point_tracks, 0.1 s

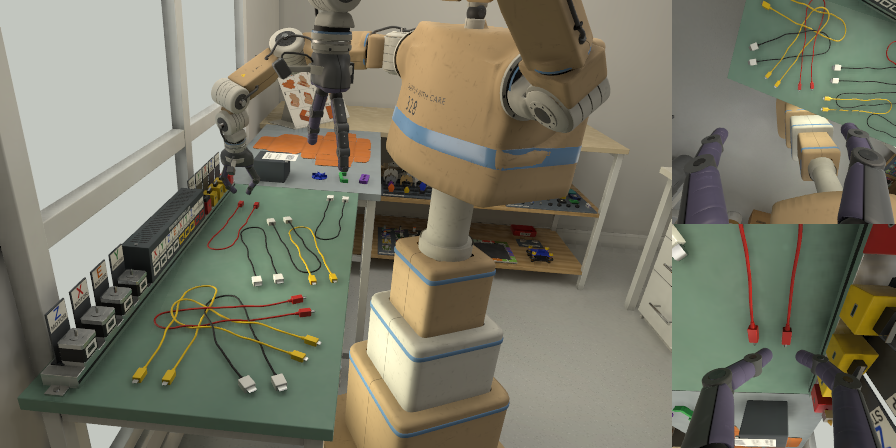R -281 -102 1455, -3 74 67, -100 -9 5, 26, tips 0 -22 146, 0 21 147. L -15 -121 789, -5 91 42, -35 -41 84, 126, tips 0 75 146, 0 -74 147. Base. Camera 583, 5 -91 -42
0: (235.9, 154.9, 1.374)
1: (247.8, 189.2, 1.454)
2: (232.5, 188.0, 1.456)
3: (0.000, -0.022, 0.146)
4: (0.000, 0.021, 0.147)
10: (329.2, 70.3, 0.739)
11: (311.8, 136.1, 0.851)
12: (342.4, 161.5, 0.728)
13: (0.000, 0.075, 0.146)
14: (0.000, -0.074, 0.147)
base: (0.000, 0.000, 0.000)

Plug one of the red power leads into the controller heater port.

0: (237.9, 160.5, 1.379)
1: (247.7, 194.5, 1.460)
2: (232.3, 192.4, 1.461)
10: (329.4, 70.3, 0.739)
11: (311.8, 136.1, 0.851)
12: (342.4, 161.5, 0.728)
